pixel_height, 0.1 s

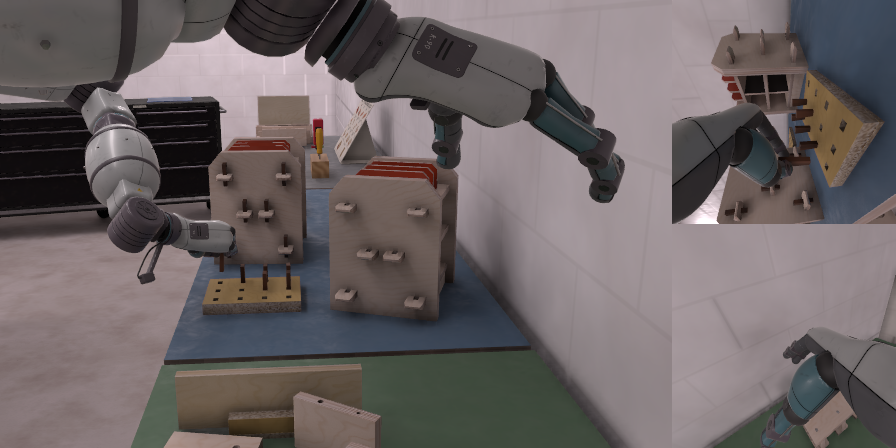R 157 107 585, 44 72 54, 77 0 -63, 119, tips 21 -14 152, 34 129 154, 9 130 155. L -259 458 1451, 4 50 86, -99 15 -4, 0, tips 22 -47 153, 25 -71 155, 9 -56 79. Base. Camera 565, 0 26 96, 100 1 0

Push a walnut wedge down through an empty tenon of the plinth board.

R521164456500500500500t500500500i500501500m500500500 L231256107501503502500t502486495i502515495m500500500 B500500500
